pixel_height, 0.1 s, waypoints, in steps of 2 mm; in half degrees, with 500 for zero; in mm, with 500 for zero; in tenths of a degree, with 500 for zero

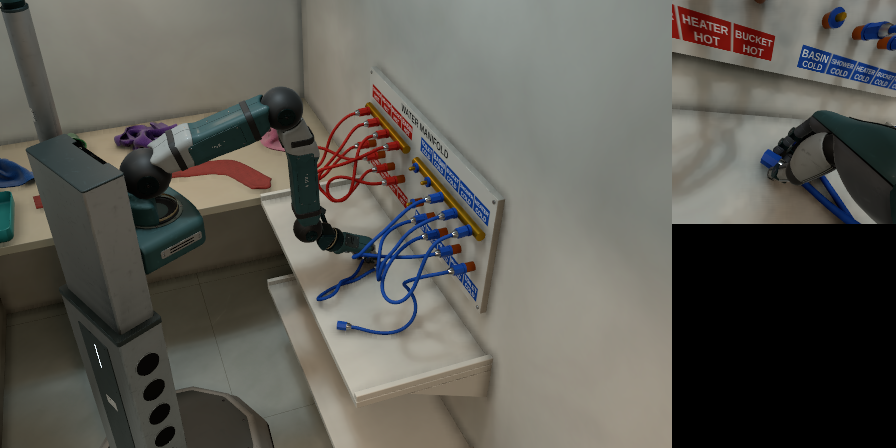R 76 1245 1540, 20 87 45, 97 -12 -20, 15, tips 14 31 126, 23 64 128, 3 58 126. Base. Camera 2046, 0 59 81, 100 0 0

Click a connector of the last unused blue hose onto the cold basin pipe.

R363255399500500500486t502530490i498484495m501488494 B500500500
